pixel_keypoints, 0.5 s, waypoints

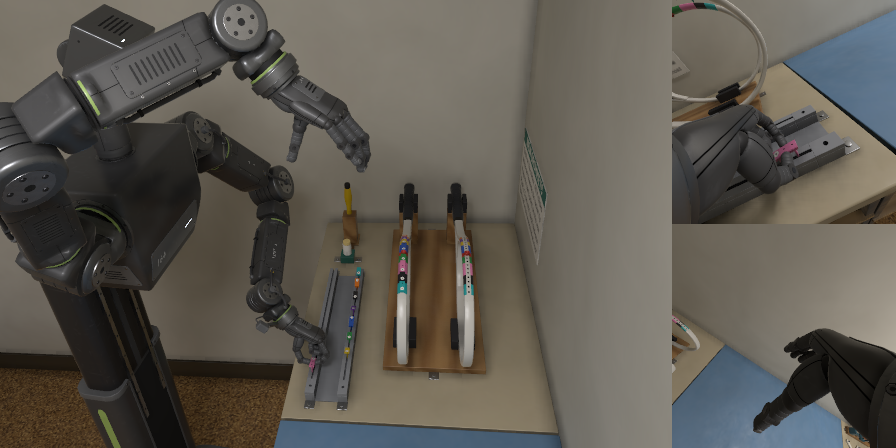R -12 -91 807, 8 83 56, 97 6 -22, 81, tips 13 -10 103, 18 89 104, 3 90 105, -11 90 102, -24 88 86. L -52 331 1404, 12 97 22, -98 9 16, 2, tips 15 -28 89, 16 -48 92, 5 -38 53, -8 -36 47, -18 -35 42. Base. Camera 1097, -8 -83 -56

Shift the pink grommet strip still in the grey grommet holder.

R482270500 L470635498474708498480707498t502495499i501506496m500500501r500500500l501501501 B500500500
